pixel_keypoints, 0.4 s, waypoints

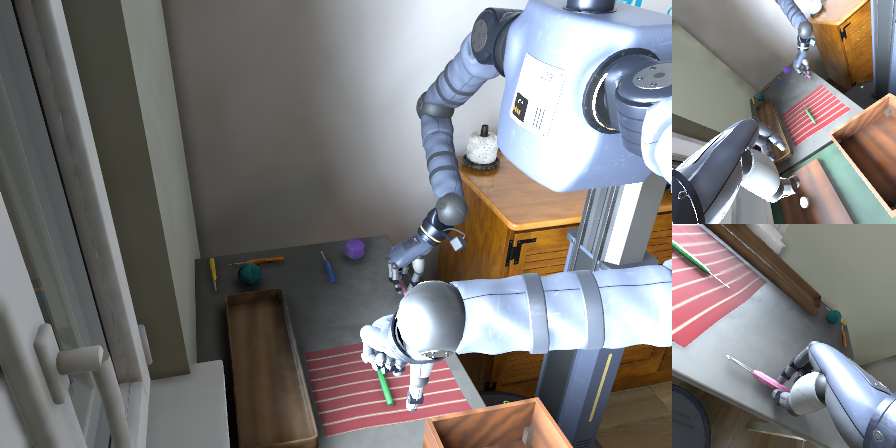R 161 153 1363, 1 86 51, -98 10 -15, 2, tips 15 32 124, 16 55 126, 6 44 68, -10 40 60, -21 39 54. L 90 207 749, 1 86 50, 21 49 -84, 28, tips 15 -17 124, 15 -76 125, 6 -44 75, -10 -40 66, -21 -39 60. Base. Camera 842, -1 -86 -50

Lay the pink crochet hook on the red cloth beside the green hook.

R566506449567574452560575452t501511497i502488496m500501496r500501497l500501497 L574628500574758497562714502t500501500i500500500m500500499r500500500l501500500 B500500501
